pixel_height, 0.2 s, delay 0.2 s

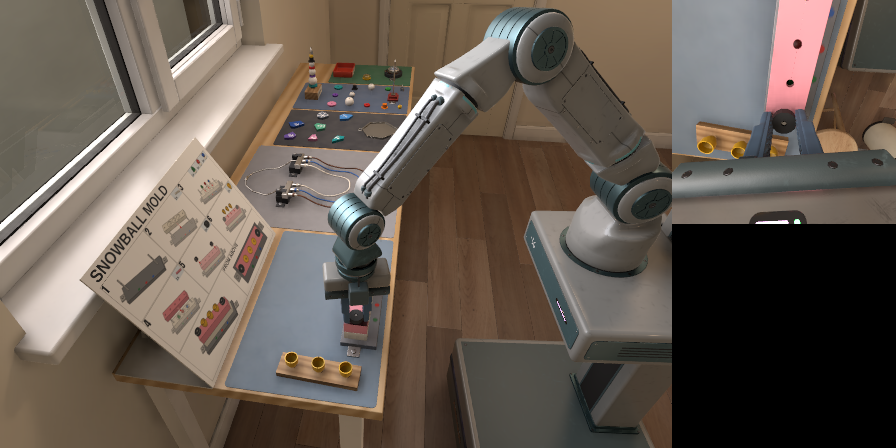R 20 667 530, 0 100 0, 100 0 9, 25. Base. Camera 740, -2 64 76, 100 3 0

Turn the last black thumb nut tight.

R354314071501604499488 B500500500
